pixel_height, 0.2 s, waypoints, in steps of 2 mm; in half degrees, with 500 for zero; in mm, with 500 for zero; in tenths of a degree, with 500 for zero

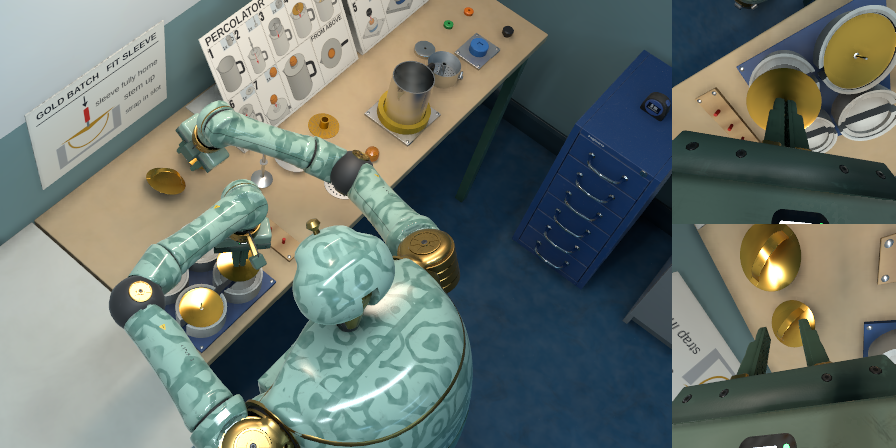R -106 1654 1195, -32 91 25, 65 40 -64, 36. L 16 1658 951, 0 100 0, -98 0 -18, 2. Base. Camera 2559, 11 84 53, 99 -13 0

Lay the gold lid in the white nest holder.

R187157451491506501500 L238261446501500498498 B500500500
